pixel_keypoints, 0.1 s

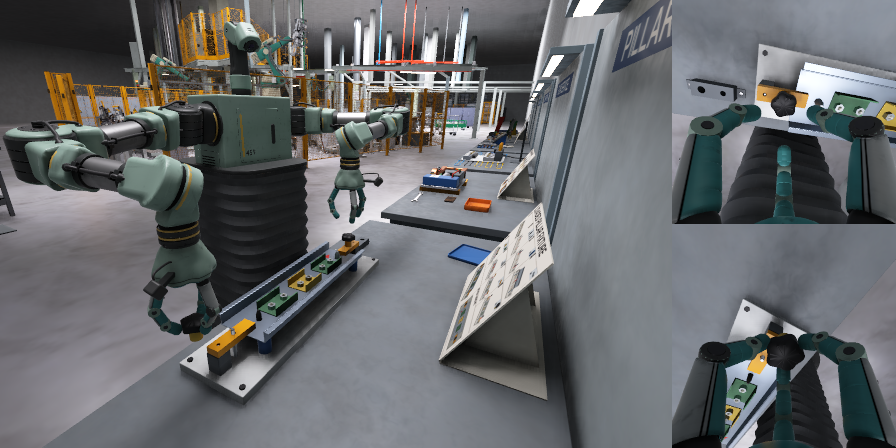R -244 168 558, 0 94 33, -87 -16 46, 37, tips 0 -26 146, 23 14 146, -24 13 146. L 41 -27 1023, 0 94 33, 21 32 -92, 60, tips 0 37 146, 33 -19 146, -34 -19 146. Base. Camera 492, 1 -94 -33

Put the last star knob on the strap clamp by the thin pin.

R355546518376639537353637497t500511496i486492494m515491494 L513430500515491504509481496t500500500i500500500m500500500 B500500500
